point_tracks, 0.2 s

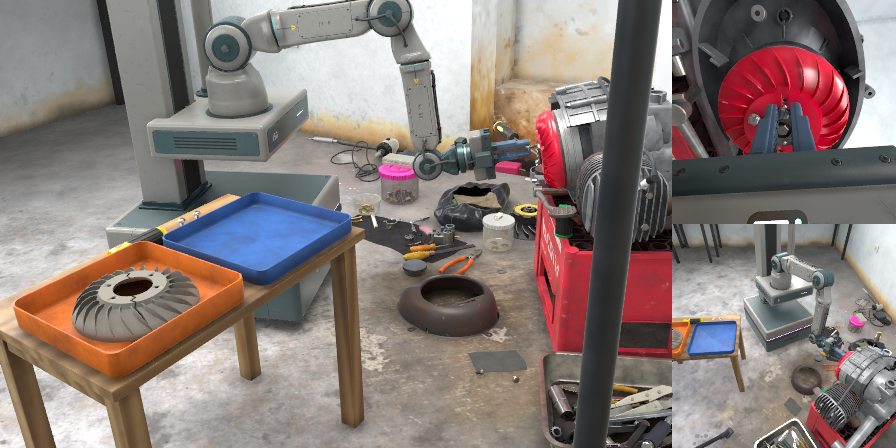R 434 -175 1637, 96 -15 -22, -22 -89 -39, 12. Base. Camera 952, -6 -91 -42
0: (471.2, 155.6, 1.663)
1: (524.6, 153.3, 1.643)
2: (522.9, 140.3, 1.630)
base: (0.000, 0.000, 0.000)

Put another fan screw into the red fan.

0: (470.9, 155.2, 1.663)
1: (524.0, 150.6, 1.641)
2: (523.0, 142.5, 1.633)
